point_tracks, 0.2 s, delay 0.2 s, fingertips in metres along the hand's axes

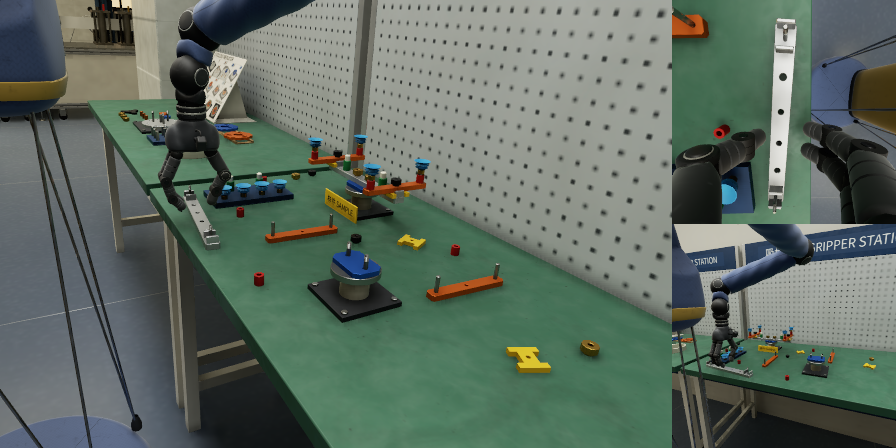R -312 -58 1107, -6 92 38, -91 11 -40, 47, tips 0 -35 177, 15 34 178, -15 34 178. Base. Camera 446, 6 -92 -38
0: (192.1, 144.0, 1.061)
1: (209.9, 195.7, 1.120)
2: (179.2, 198.3, 1.093)
3 thumb: (0.000, -0.035, 0.177)
4 index: (0.015, 0.034, 0.178)
5 middle: (-0.015, 0.034, 0.178)
base: (0.000, 0.000, 0.000)

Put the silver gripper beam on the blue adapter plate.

0: (195.2, 156.0, 1.073)
1: (212.7, 206.5, 1.132)
2: (182.3, 209.3, 1.106)
